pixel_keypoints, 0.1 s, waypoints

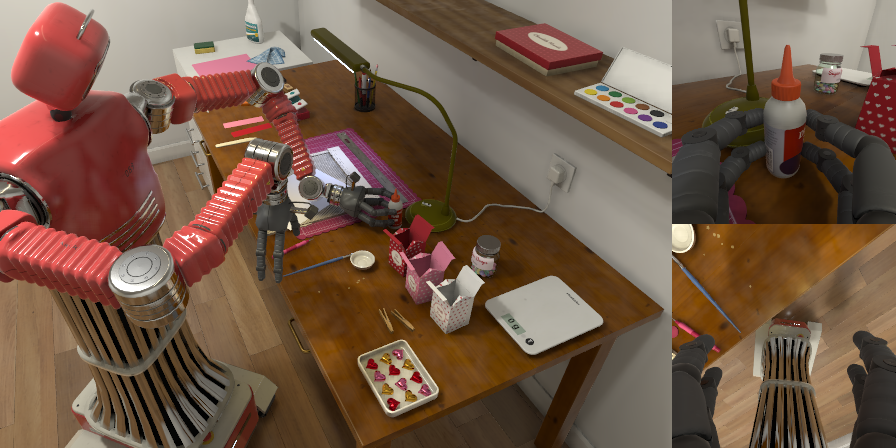R -122 60 1141, 2 77 64, -20 63 -75, 126, tips 18 -74 147, 18 74 147, -18 74 147, -18 -74 147. L 158 -36 1463, 95 27 -14, -28 62 -73, 32, tips 18 24 146, 18 -24 146, -18 -23 146, -18 24 146. Camera 1712, -2 -77 -64

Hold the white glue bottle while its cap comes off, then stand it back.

R438475499451511494435570507t500514500i500486500m500486500r500514500 L511452481551476485554464478t500488496i500518494m500518494r500482494
